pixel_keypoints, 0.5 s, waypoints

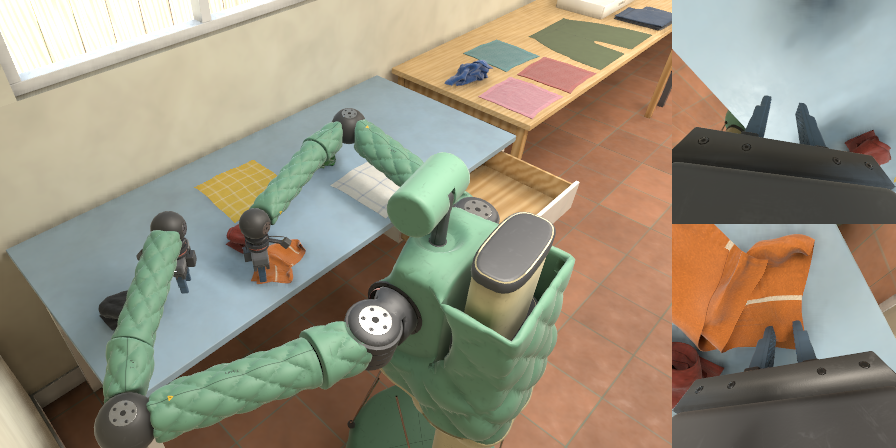R -227 155 1672, 1 75 66, 23 64 -73, 25. L -421 166 1517, 2 75 67, -7 -66 75, 36. Base. Camera 2031, -1 -75 -66

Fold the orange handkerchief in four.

R422532501425568499427580503 L341541500 B500500500
